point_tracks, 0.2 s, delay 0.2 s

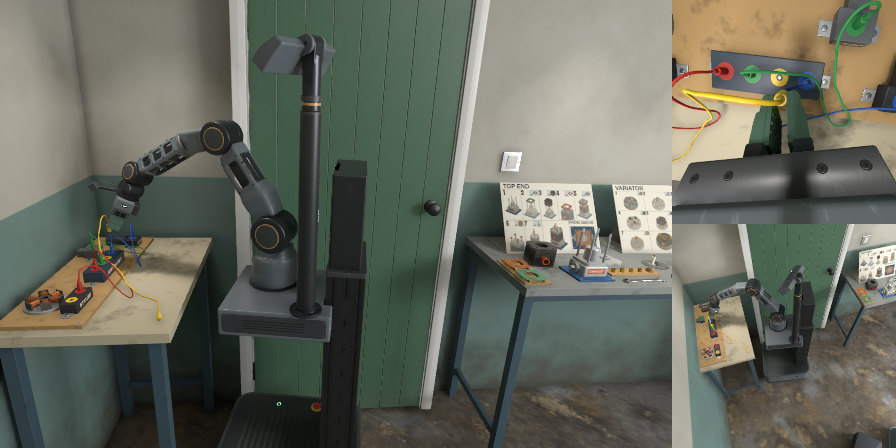R -725 3 1374, -48 87 13, -38 -34 86, 10. Base. Camera 631, 5 -95 -32
0: (128.3, 191.6, 1.358)
1: (112.8, 225.4, 1.361)
2: (113.4, 222.3, 1.386)
base: (0.000, 0.000, 0.000)

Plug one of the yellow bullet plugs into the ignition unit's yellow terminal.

0: (126.9, 208.8, 1.367)
1: (109.8, 241.4, 1.370)
2: (110.5, 239.2, 1.388)
